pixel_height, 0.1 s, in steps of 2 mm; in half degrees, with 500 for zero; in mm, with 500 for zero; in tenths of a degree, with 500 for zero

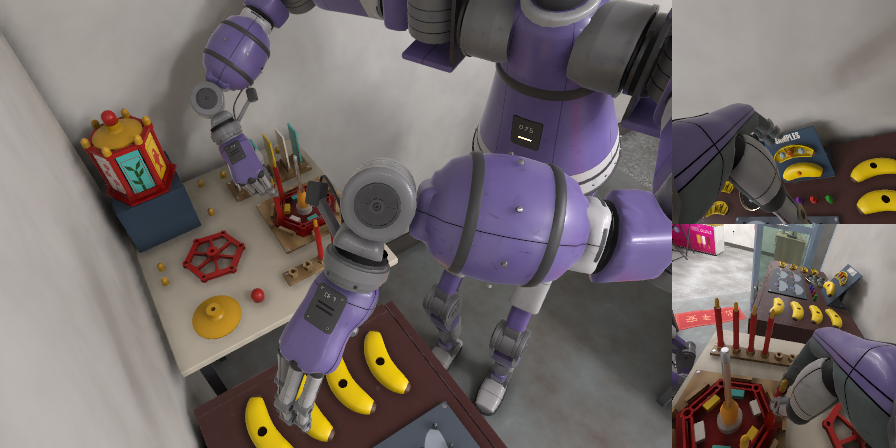R -198 715 744, 33 94 9, 26 0 -97, 1, tips 16 35 124, 16 57 125, 6 44 63, -10 42 56. L -62 518 244, 0 100 0, 61 0 79, 96, tips 15 12 123, 21 -106 124, 4 -106 125, -13 -107 122. Base. Camera 1632, -6 75 66, 100 8 0

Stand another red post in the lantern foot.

R271188458500499500499t500501499i500499499m500501500r500500500 L319365557
